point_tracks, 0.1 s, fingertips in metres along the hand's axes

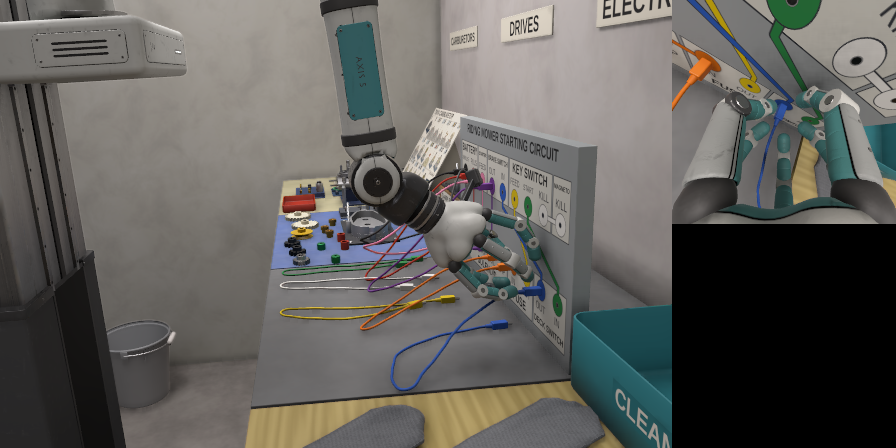R 262 71 854, 83 54 16, -15 49 -86, 38, tips 0 -27 147, 34 -11 148, 16 21 147, -17 22 147, -26 -8 147. Base. Camera 416, -6 -97 -25
0: (448.4, 227.7, 0.835)
1: (511.4, 260.6, 0.879)
2: (515.7, 283.1, 0.829)
3 thumb: (0.000, -0.027, 0.147)
4 index: (0.034, -0.011, 0.148)
5 middle: (0.016, 0.021, 0.147)
6 ring: (-0.017, 0.022, 0.147)
7 little: (-0.026, -0.008, 0.147)
base: (0.000, 0.000, 0.000)

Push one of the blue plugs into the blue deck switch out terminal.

0: (433.2, 219.2, 0.839)
1: (494.5, 254.4, 0.885)
2: (498.1, 276.0, 0.835)
4 index: (0.028, -0.009, 0.147)
5 middle: (0.016, 0.022, 0.147)
6 ring: (-0.016, 0.022, 0.147)
